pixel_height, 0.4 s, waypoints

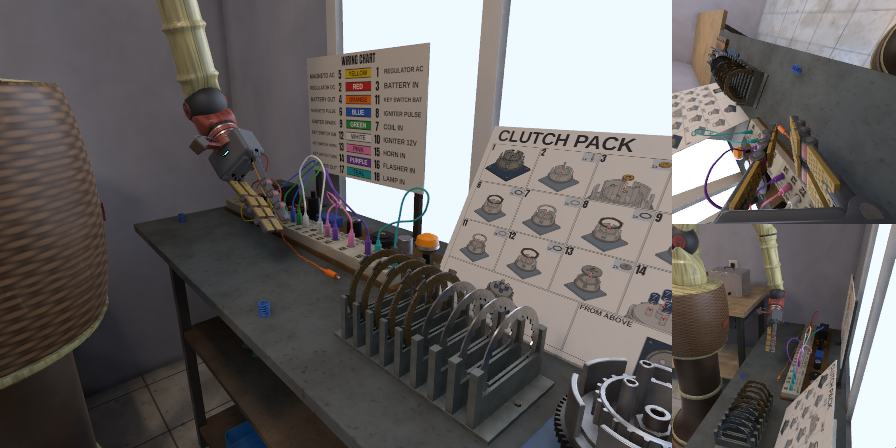R -118 220 714, 52 70 -50, -71 67 20, 20. Camera 330, -1 31 95, 100 3 0

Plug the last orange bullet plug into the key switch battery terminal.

R283222107548583493500
